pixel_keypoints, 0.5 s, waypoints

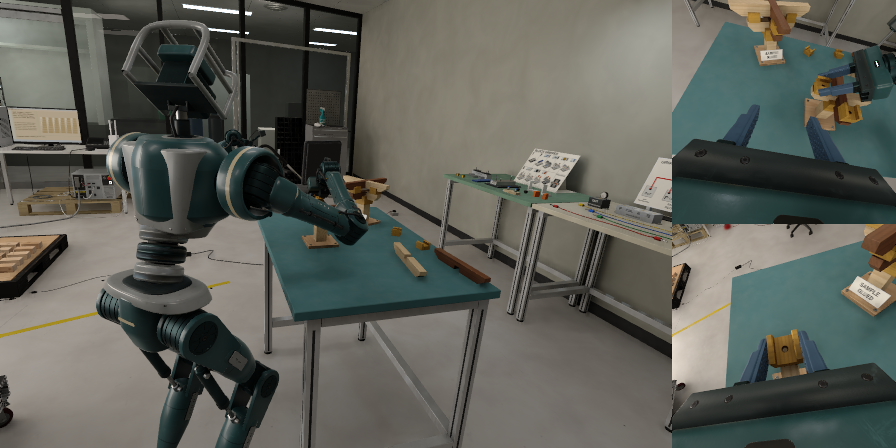R -74 -110 1532, -25 36 90, 96 -4 28, 40. L -242 -212 1559, 73 57 38, 25 30 -92, 66. Base. Camera 1325, 5 -95 -30

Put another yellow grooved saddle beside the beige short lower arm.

R487436500471457499490457501 L415392500 B500500500
